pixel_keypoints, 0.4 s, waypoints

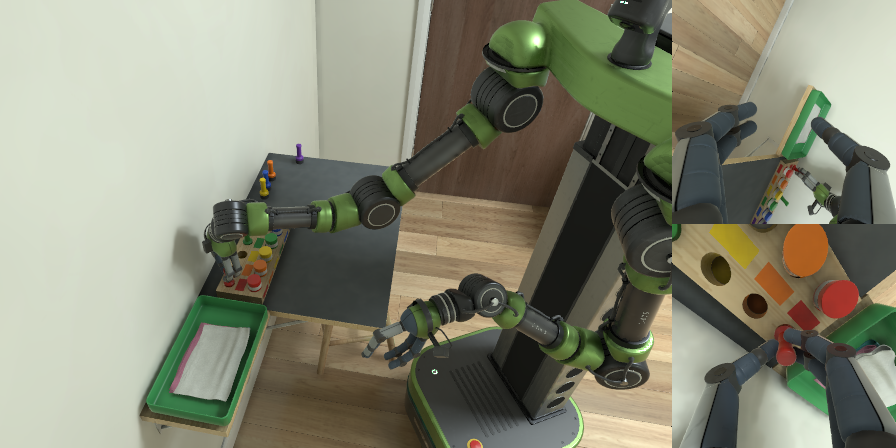R -282 126 1288, 0 76 65, 66 50 -57, 5, tips 0 -13 145, 12 8 146, -12 11 146. L 91 265 1003, -67 67 32, -67 -35 -66, 60, tips 0 39 145, 12 -38 146, -12 -38 147. Base. Camera 1045, 0 -72 -69

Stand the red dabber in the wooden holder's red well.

R385520500388566502395577499t500496500i500503500m500503500 L587640500531687498556699502t500500500i500500500m500500500 B500500500
